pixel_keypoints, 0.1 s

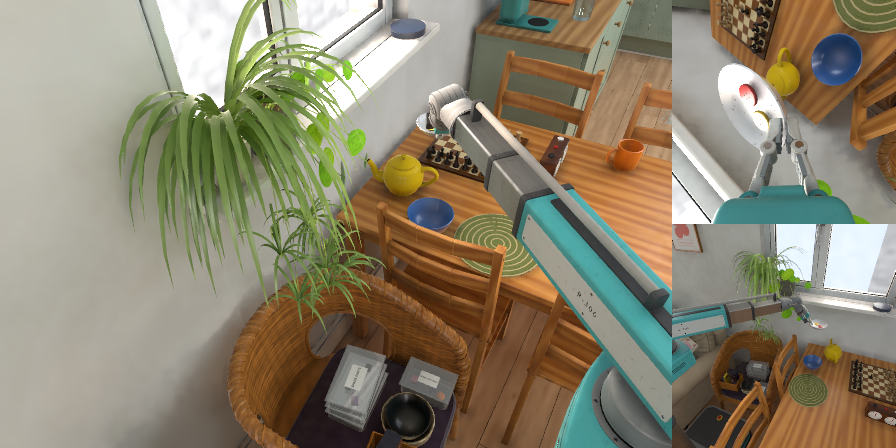R 278 -244 1360, 10 19 98, -1 98 -19, 2. Camera 1194, -7 -71 -70

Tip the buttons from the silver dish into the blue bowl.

R605352514600371513601379514
